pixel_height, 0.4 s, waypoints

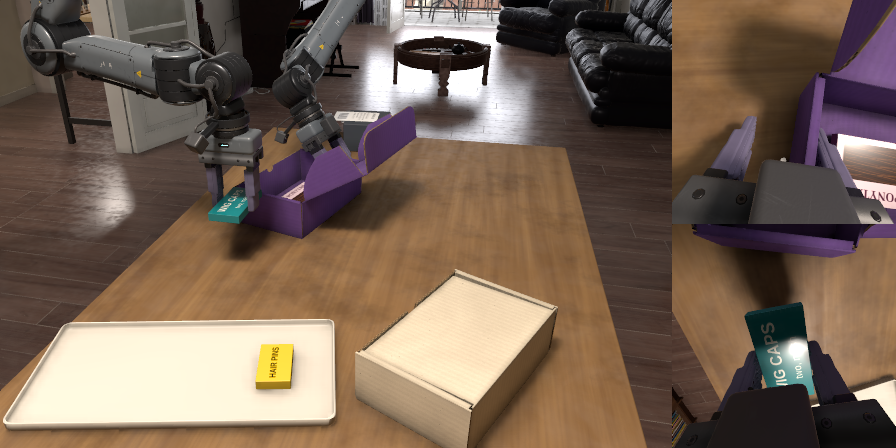R -175 437 931, 0 100 -1, 97 0 -23, 53. L 7 515 1253, 51 82 -28, -48 0 -88, 62. Base. Camera 552, 0 46 89, 100 1 0

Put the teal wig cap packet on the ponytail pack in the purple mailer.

R269168115500518500498 L340169037500500500500
